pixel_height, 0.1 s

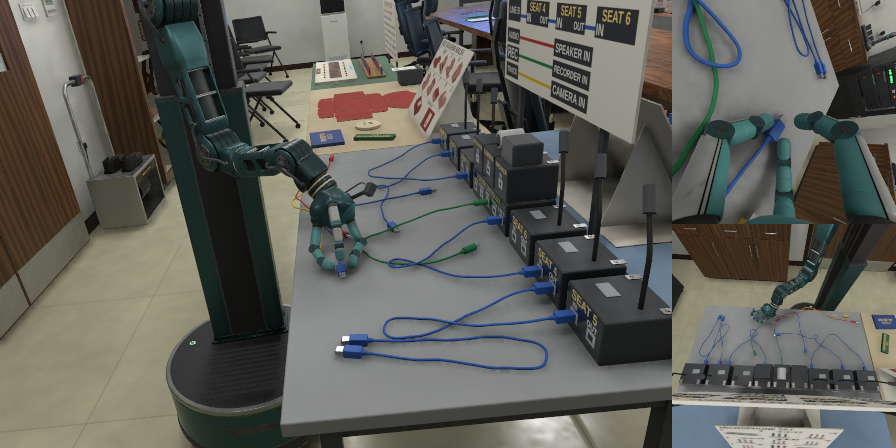R -41 480 862, 8 55 -83, -84 -42 -36, 29, tips 0 -23 153, 20 11 152, -19 11 152. Base. Camera 508, -4 43 90, 99 10 0

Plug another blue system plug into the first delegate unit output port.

R339261022500500500497t500503500i498499500m502499500 B500500500
